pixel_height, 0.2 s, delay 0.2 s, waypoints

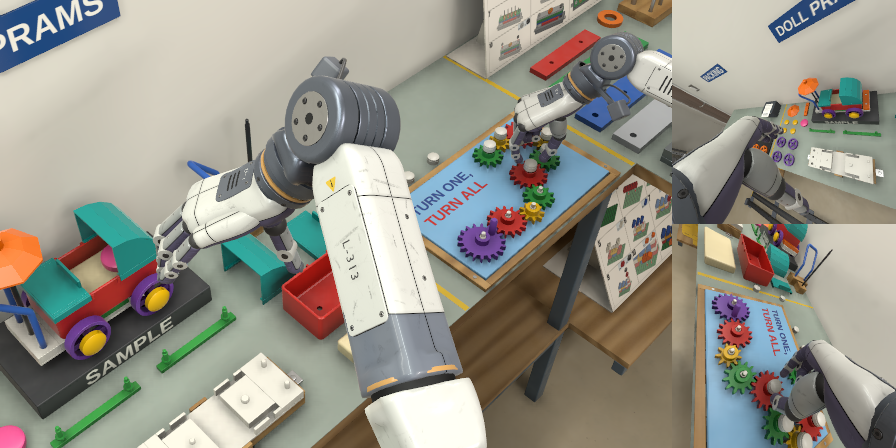R 346 1013 1102, 0 100 0, -100 0 -6, 16, tips 15 25 124, 15 67 125, 7 45 64, -10 42 57, -22 41 51. L -92 655 560, 0 100 0, 100 0 -9, 96, tips 15 12 123, 21 -106 124, 4 -106 125, -13 -107 122, -28 -104 102. Base. Camera 1074, 1 73 68, 100 -1 0

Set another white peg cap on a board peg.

R519146075500490500502t500499500i500502500m500500506r500498507l501498506 B500500500
